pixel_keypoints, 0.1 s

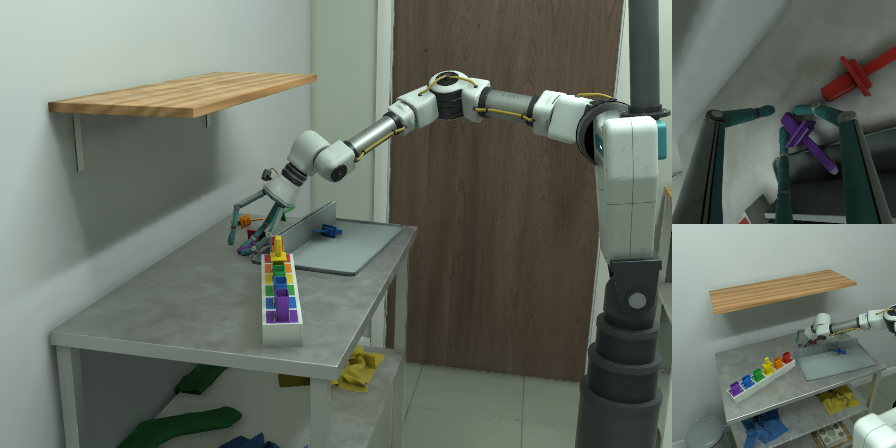R -232 54 1836, -61 79 13, 78 55 29, 34, tips 0 -23 199, 20 12 200, -20 11 199. Base. Camera 567, 1 -96 -27

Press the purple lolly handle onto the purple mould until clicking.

R433474500397525501411539499t500508500i492495500m507496500 B500500500
